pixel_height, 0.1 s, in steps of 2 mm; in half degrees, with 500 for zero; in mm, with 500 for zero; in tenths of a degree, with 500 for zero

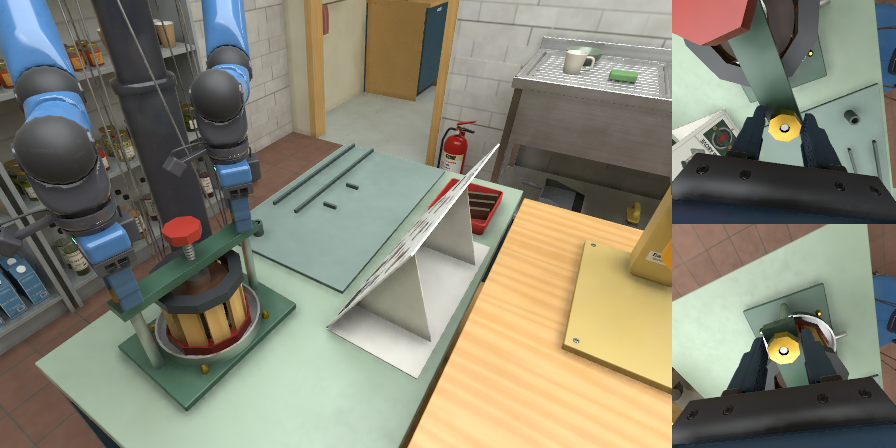R -314 415 398, 0 100 0, -71 0 70, 42. L -178 416 580, 0 100 0, -39 0 92, 43. Base. Camera 1420, -1 60 80, 100 1 0

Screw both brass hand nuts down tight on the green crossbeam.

R123290502500500500482 L239216502500500500481 B500500500
